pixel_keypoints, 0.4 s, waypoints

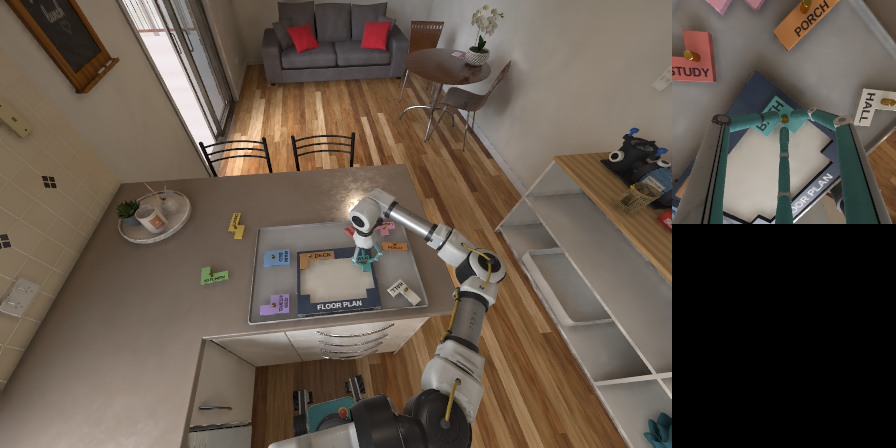R 119 142 1031, 10 59 80, 26 76 -60, 21, tips 0 -16 199, 15 9 200, -15 9 199. Base. Camera 960, 0 -60 -80

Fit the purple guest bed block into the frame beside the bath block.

R491549439492562449495581441t500498500i501500500m498501501
